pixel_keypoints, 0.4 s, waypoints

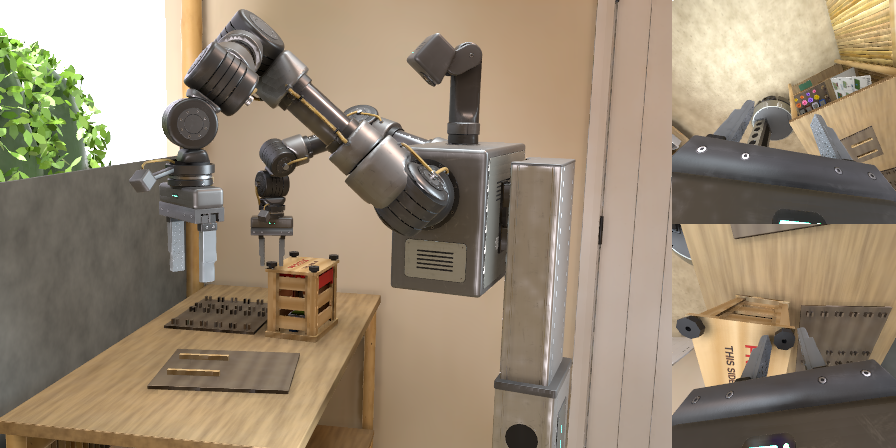R -171 100 2058, -2 99 14, -100 -1 -6, 38. L -210 64 1120, -1 99 15, -62 -12 77, 80. Base. Camera 618, 2 -99 -15

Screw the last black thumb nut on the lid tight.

R436488500442551511429556489 L355441500 B500500500
